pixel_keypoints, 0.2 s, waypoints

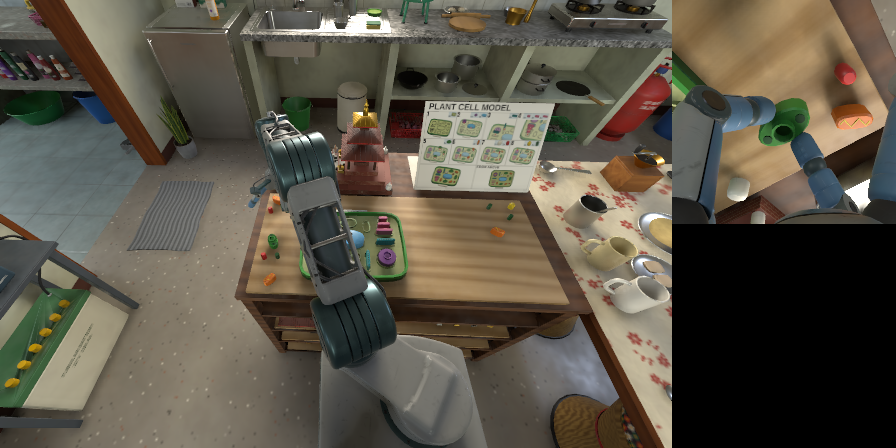R -158 -69 888, 0 60 80, -11 -80 59, 26, tips 0 -23 157, 114 0 147, 0 22 158, -113 0 147. Base. Camera 742, 0 -60 -80

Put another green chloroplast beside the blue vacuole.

R460425476465473483465462474t500504498i499500501m500494497r502500501 B500500500
